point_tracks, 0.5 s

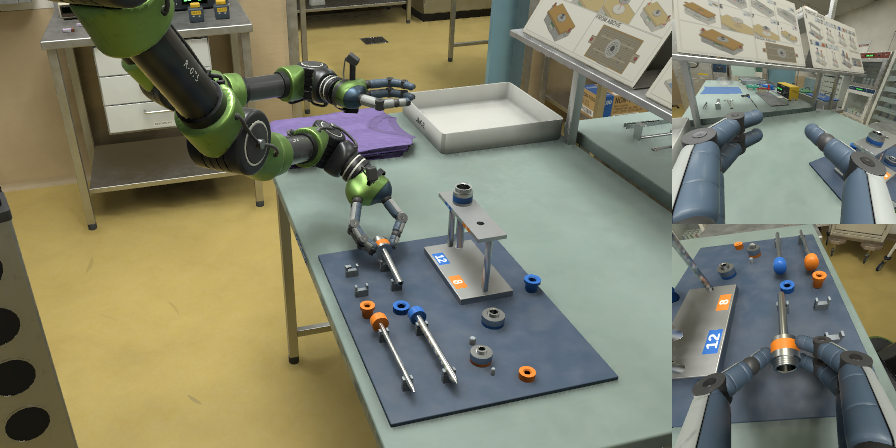R 86 37 1307, 20 91 -35, -97 14 -19, 23, tips 0 -20 144, 12 20 146, -12 20 146. L 145 -266 1444, 97 10 -22, -24 49 -84, 45, tips 0 32 145, 12 -31 146, -12 -31 146. Base. Camera 735, -2 -87 -50
0: (366.7, 185.4, 1.349)
1: (391.5, 240.6, 1.311)
2: (369.8, 244.0, 1.303)
3: (0.000, -0.020, 0.144)
4: (0.012, 0.020, 0.146)
5: (-0.012, 0.020, 0.146)
10: (348.3, 92.5, 1.470)
11: (401.8, 101.1, 1.416)
12: (406.7, 90.5, 1.471)
13: (0.000, 0.032, 0.145)
14: (0.012, -0.031, 0.146)
15: (-0.012, -0.031, 0.146)
base: (0.000, 0.000, 0.000)

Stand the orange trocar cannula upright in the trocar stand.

0: (390.9, 132.0, 1.237)
1: (409.0, 197.1, 1.235)
2: (393.4, 199.5, 1.239)
3: (0.000, 0.000, 0.136)
4: (0.012, 0.003, 0.140)
5: (-0.012, 0.003, 0.140)
10: (348.1, 92.5, 1.470)
11: (401.7, 101.1, 1.416)
12: (406.6, 90.5, 1.471)
13: (0.000, 0.031, 0.146)
